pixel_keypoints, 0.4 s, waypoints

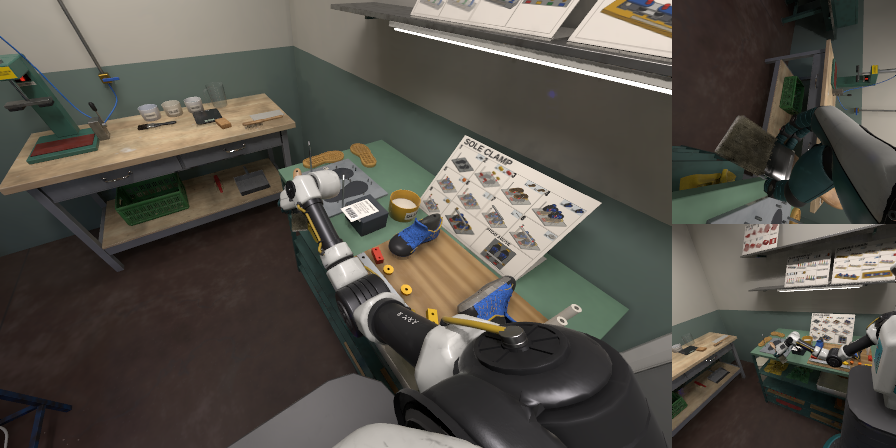R -129 -53 833, 4 14 99, -100 5 3, 45, tips 15 14 124, 25 73 126, 7 74 125, -10 43 56, -22 42 51. Base. Head -30 45. Camera 669, 0 -70 -72

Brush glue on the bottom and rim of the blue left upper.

R454462492468475494454476493t502533492i498485497m499484494r500499500l501500500 B430506480 E501500
